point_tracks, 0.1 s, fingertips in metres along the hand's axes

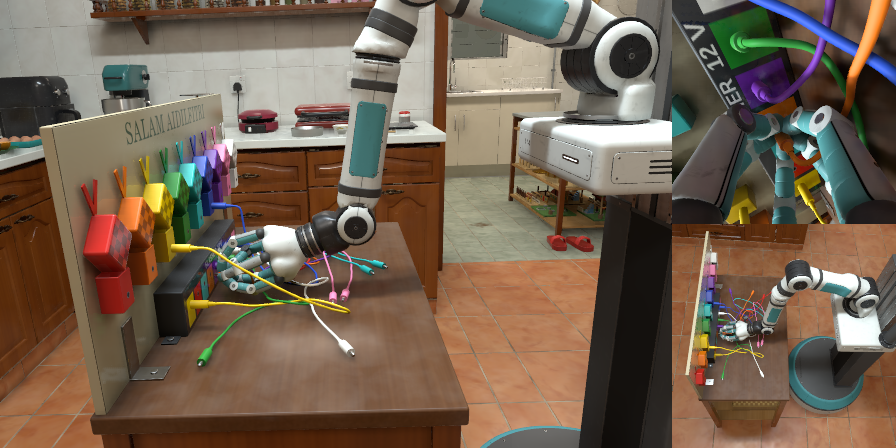R -197 92 932, -92 38 11, 12 54 -83, 5, tips 0 -11 144, 8 -4 142, 6 7 143, -5 10 145, -14 -5 142. Base. Camera 1184, -4 -96 -28
0: (286.2, 248.8, 0.919)
1: (226.1, 269.6, 0.943)
2: (225.4, 278.1, 0.922)
3 thumb: (0.000, -0.011, 0.144)
4 index: (0.008, -0.004, 0.142)
5 middle: (0.006, 0.007, 0.143)
6 ring: (-0.005, 0.010, 0.145)
7 little: (-0.014, -0.005, 0.142)
base: (0.000, 0.000, 0.000)

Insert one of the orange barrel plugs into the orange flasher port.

0: (284.9, 250.7, 0.921)
1: (224.4, 264.5, 0.955)
2: (222.7, 283.4, 0.910)
3 thumb: (0.000, 0.018, 0.120)
4 index: (-0.023, 0.007, 0.109)
5 middle: (-0.016, -0.022, 0.107)
6 ring: (0.018, -0.025, 0.104)
7 little: (0.018, 0.006, 0.112)
